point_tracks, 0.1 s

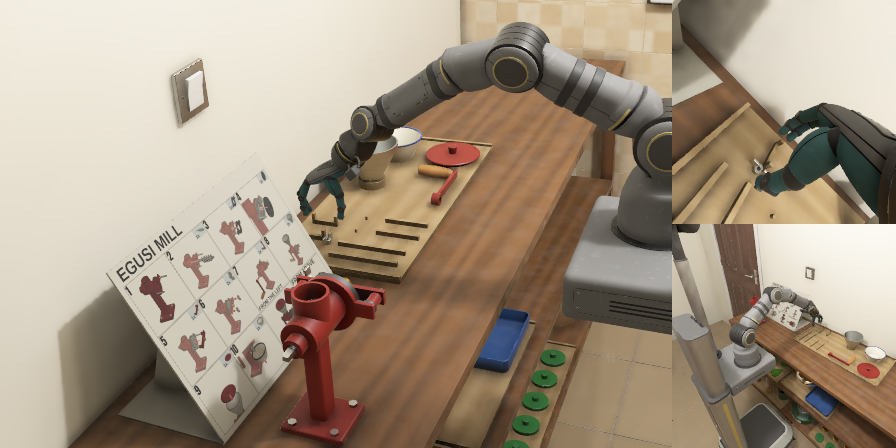R -24 -24 1782, 6 88 48, -91 -14 39, 57, tips 12 4 105, 18 74 105, 4 74 105. Base. Camera 909, -8 -88 -47
0: (317.8, 153.3, 1.725)
1: (340.8, 213.5, 1.767)
2: (304.1, 207.9, 1.797)
3: (0.012, 0.004, 0.105)
4: (0.018, 0.074, 0.105)
5: (0.004, 0.074, 0.105)
base: (0.000, 0.000, 0.000)

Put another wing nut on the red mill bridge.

0: (317.2, 162.3, 1.737)
1: (334.8, 221.1, 1.783)
2: (308.6, 216.9, 1.805)
3: (0.012, 0.016, 0.105)
4: (0.018, 0.061, 0.105)
5: (0.004, 0.062, 0.105)
